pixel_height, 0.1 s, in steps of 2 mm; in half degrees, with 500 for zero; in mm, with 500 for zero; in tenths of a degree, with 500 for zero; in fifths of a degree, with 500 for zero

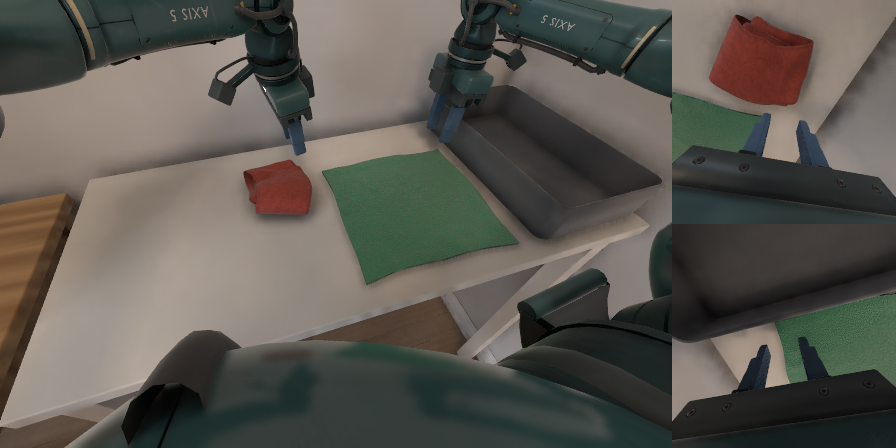R 205 309 514, -8 100 -2, 27 0 -96, 40. L -73 287 444, 6 98 18, -43 -13 89, 37. Base. Head -23 49. Camera 1172, 0 76 65, 100 0 0

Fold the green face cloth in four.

R438128431500500500500 L322144434496515481503 B500500500 E501500
